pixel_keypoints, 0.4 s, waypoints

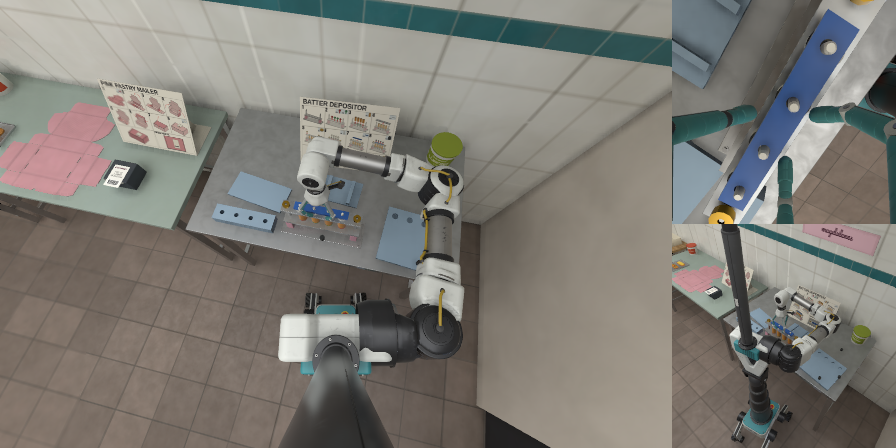R -59 -46 993, 1 33 94, -22 92 -32, 57, tips 0 -36 199, 29 18 199, -29 18 199. Base. Head 0 69. Camera 1097, 0 -36 -93

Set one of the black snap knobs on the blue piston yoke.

R481458490486464493480495488t500502500i502500500m499499500 B500500500
